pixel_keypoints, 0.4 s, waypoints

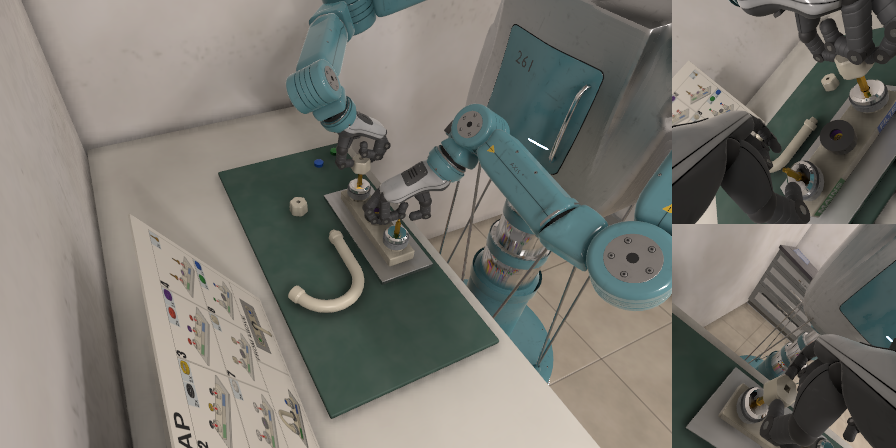R 50 -114 915, -3 71 70, 92 -25 29, 18, tips 18 23 107, 17 68 108, 7 45 63. L 108 -1 838, -3 71 70, 98 -12 16, 28, tips 17 -16 107, 17 -77 108, 6 -43 69. Base. Camera 1480, 3 -71 -70

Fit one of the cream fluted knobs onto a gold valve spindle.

R529332500519414502530410498t500505498i501494498m500500500 L543398494552481489521478500t500500500i500499500m500499505 B500500500
